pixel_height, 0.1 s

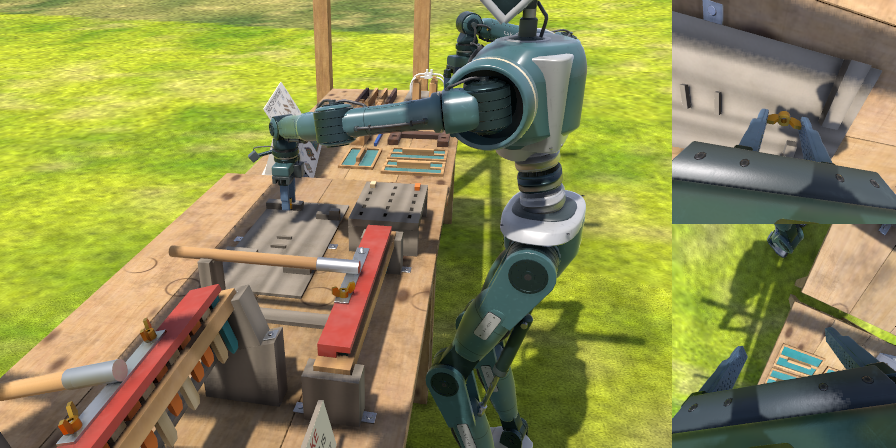R 376 437 1809, 1 100 0, -92 1 -39, 110. L -147 638 1502, 0 100 1, 22 -1 98, 43. Base. Camera 703, -1 43 90, 100 3 0

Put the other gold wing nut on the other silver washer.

R464095266 L291193101500480500490 B500500500
